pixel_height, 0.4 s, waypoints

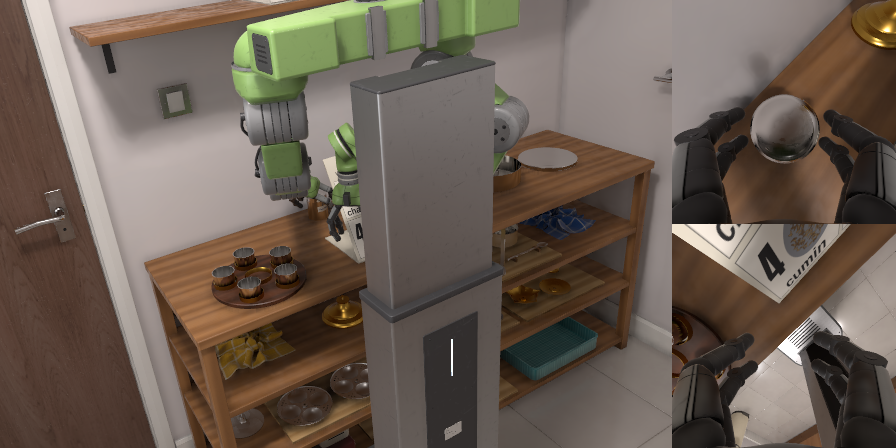R -23 763 1464, 0 100 0, 97 0 -25, 66, tips 18 -41 147, 18 41 146, -18 41 147, -18 -41 147. L -142 827 1830, 24 77 60, 93 0 -37, 88, tips 18 52 147, 18 -52 147, -18 -52 147, -18 52 147. Base. Camera 883, -4 45 89, 100 9 0

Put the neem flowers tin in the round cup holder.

R354233120500500500499t500500500i500500500m500500500r500500500 L315200057500500500473t500486500i500515500m500516500r500484500
